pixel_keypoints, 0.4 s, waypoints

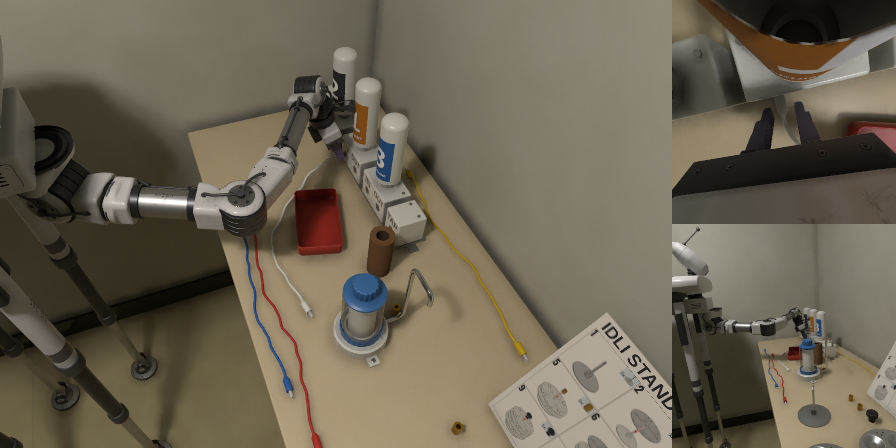R 4 -198 1344, 29 53 80, 35 71 -60, 30. Base. Camera 968, 2 -64 -77

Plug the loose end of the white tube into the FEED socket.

R478359451492400451495419449 B500500500
